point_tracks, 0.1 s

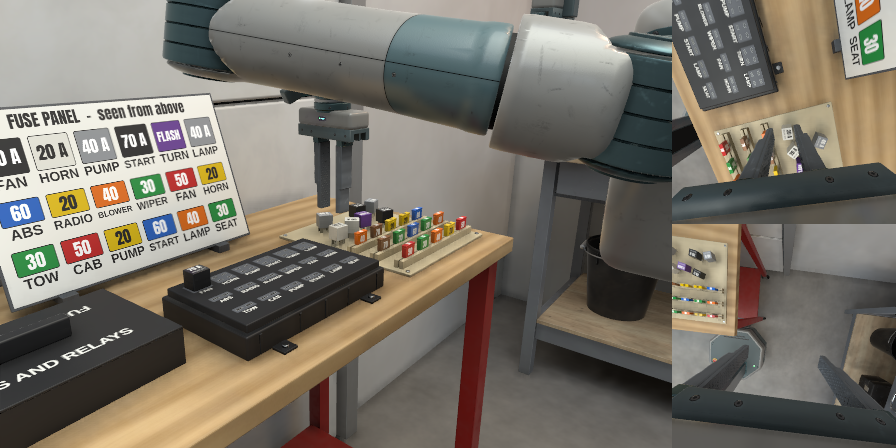R 451 -313 1166, 0 95 30, 65 -23 72, 128. L -6 -37 971, 0 95 30, -70 -22 68, 36. Base. Camera 1212, 1 -95 -31
0: (551.7, 18.1, 1.129)
1: (531.2, 78.8, 1.112)
2: (557.0, 76.5, 1.219)
10: (331.7, 135.0, 0.935)
11: (321.1, 199.2, 0.990)
12: (343.0, 205.2, 0.952)
base: (0.000, 0.000, 0.000)

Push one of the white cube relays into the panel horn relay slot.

0: (551.8, 18.0, 1.129)
1: (531.2, 78.8, 1.112)
2: (557.0, 76.4, 1.219)
10: (337.9, 144.0, 0.954)
11: (327.0, 206.2, 1.010)
12: (348.5, 212.7, 0.971)
